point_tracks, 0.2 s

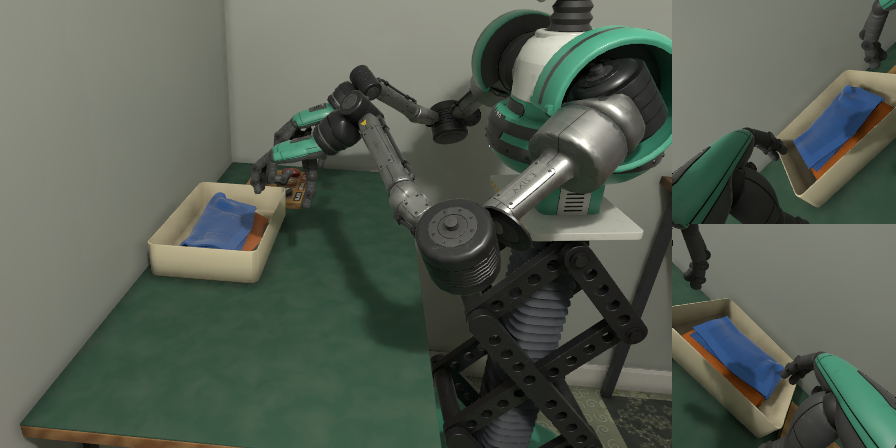R -82 -153 1169, -24 86 45, -97 -17 -19, 81, tips 15 -1 124, 24 95 125, 7 95 125, -10 40 66, -21 39 60. L -100 -58 966, -25 87 43, 94 33 -10, 81, tips 15 1 125, 24 -95 126, 6 -95 126, -10 -40 66, -21 -39 60. Base. Camera 557, 4 -90 -44
0: (311.0, 106.3, 1.115)
1: (320.8, 160.9, 1.178)
2: (277.9, 152.2, 1.159)
3: (0.015, -0.001, 0.124)
4: (0.024, 0.095, 0.125)
5: (0.007, 0.095, 0.125)
6: (-0.010, 0.040, 0.066)
7: (-0.021, 0.039, 0.060)
10: (296.4, 133.2, 0.914)
11: (307.3, 201.1, 0.961)
12: (258.2, 184.2, 0.971)
13: (0.015, 0.001, 0.125)
14: (0.024, -0.095, 0.126)
15: (0.006, -0.095, 0.126)
16: (-0.010, -0.040, 0.066)
17: (-0.021, -0.039, 0.060)
base: (0.000, 0.000, 0.000)

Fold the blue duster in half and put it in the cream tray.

0: (322.8, 104.6, 1.112)
1: (335.3, 159.3, 1.175)
2: (289.5, 151.5, 1.157)
3: (0.015, -0.003, 0.124)
4: (0.024, 0.097, 0.125)
5: (0.007, 0.098, 0.125)
10: (310.5, 131.9, 0.906)
11: (325.3, 200.7, 0.952)
12: (271.1, 184.1, 0.965)
13: (0.015, 0.004, 0.125)
14: (0.024, -0.098, 0.126)
15: (0.006, -0.098, 0.126)
16: (-0.010, -0.041, 0.065)
